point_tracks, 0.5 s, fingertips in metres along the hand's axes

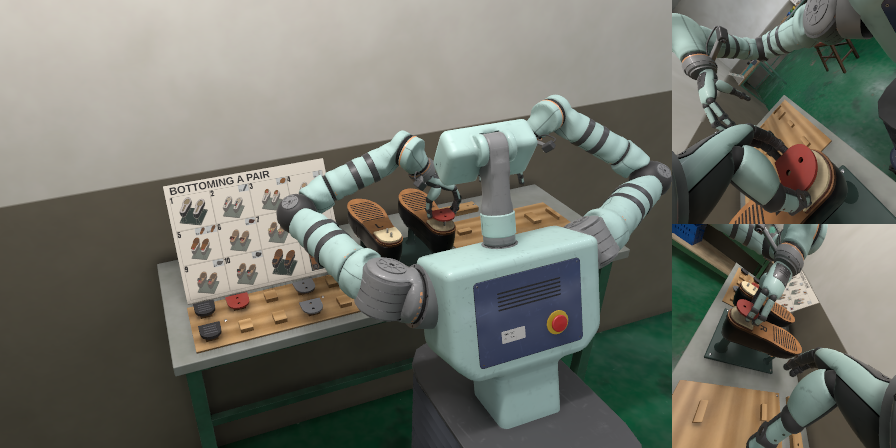R 422 -114 1509, 4 86 51, -96 -10 24, 81, tips 12 -10 103, 18 88 104, 3 89 105. L 260 -30 1453, 3 86 51, -94 20 -27, 50, tips 13 -7 104, 18 -70 105, 3 -71 105. Base. Camera 913, -4 -86 -51
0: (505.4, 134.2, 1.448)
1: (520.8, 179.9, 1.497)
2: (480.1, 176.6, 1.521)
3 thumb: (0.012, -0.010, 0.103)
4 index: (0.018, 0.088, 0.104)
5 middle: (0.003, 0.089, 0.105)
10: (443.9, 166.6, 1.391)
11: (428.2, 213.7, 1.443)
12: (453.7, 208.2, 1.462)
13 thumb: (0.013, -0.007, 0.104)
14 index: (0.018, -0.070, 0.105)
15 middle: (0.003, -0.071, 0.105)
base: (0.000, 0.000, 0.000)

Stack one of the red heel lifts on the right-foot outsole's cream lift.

0: (505.3, 134.2, 1.448)
1: (520.7, 179.9, 1.497)
2: (480.0, 176.7, 1.522)
10: (443.4, 168.2, 1.394)
11: (430.4, 214.6, 1.447)
12: (450.6, 210.2, 1.462)
13 thumb: (0.014, -0.021, 0.103)
14 index: (0.017, -0.061, 0.104)
15 middle: (0.003, -0.065, 0.105)
